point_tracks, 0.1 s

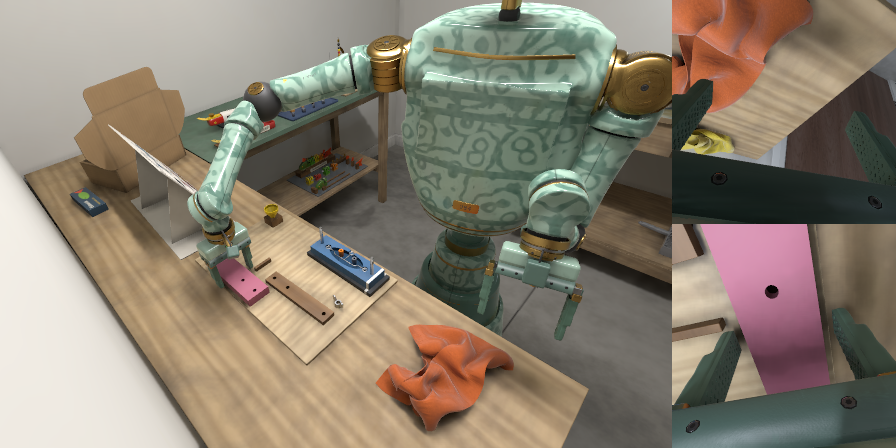R -253 122 913, 7 78 63, -70 49 -53, 76. L 312 160 623, -13 95 29, 87 25 -42, 110. Base. Camera 677, -7 -78 -62
0: (220.7, 235.4, 0.838)
1: (249.4, 261.3, 0.938)
2: (216.8, 282.9, 0.888)
10: (539.3, 251.8, 0.588)
11: (561.8, 331.4, 0.596)
12: (478.9, 304.1, 0.650)
base: (0.000, 0.000, 0.000)

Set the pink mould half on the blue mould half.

0: (220.8, 235.2, 0.838)
1: (245.0, 264.1, 0.931)
2: (221.6, 279.6, 0.895)
10: (539.3, 251.8, 0.588)
11: (561.9, 331.4, 0.596)
12: (478.9, 304.0, 0.650)
